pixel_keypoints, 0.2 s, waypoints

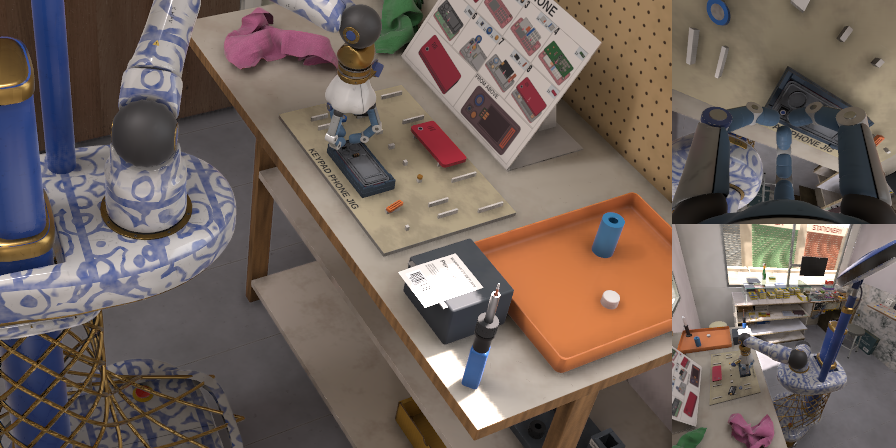R 16 -155 2088, -10 73 67, 47 63 -61, 13, tips 0 -14 133, 13 7 133, -13 7 133. Base. Camera 1351, 10 -73 -68

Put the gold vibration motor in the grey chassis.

R515293498504365497512378499t500500500i499499500m500500500 B500500500
